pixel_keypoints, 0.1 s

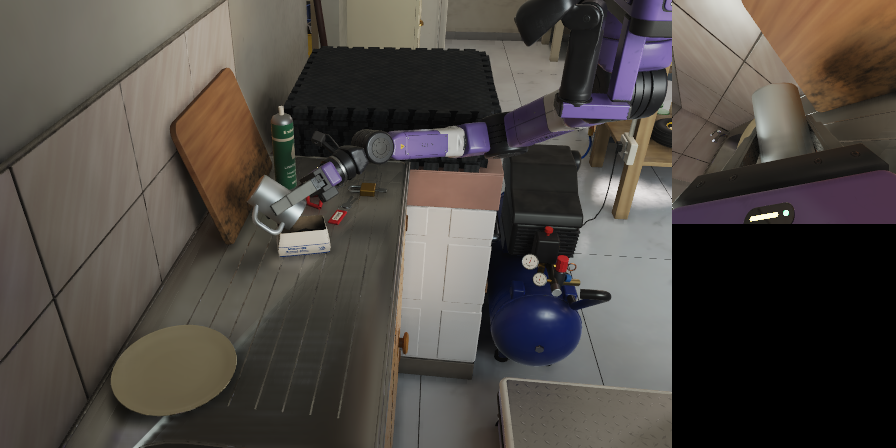R -128 -29 1257, -79 53 -30, -31 7 95, 70. Camera 1550, -2 -84 -54

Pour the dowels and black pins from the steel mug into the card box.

R484433500441474504433480496
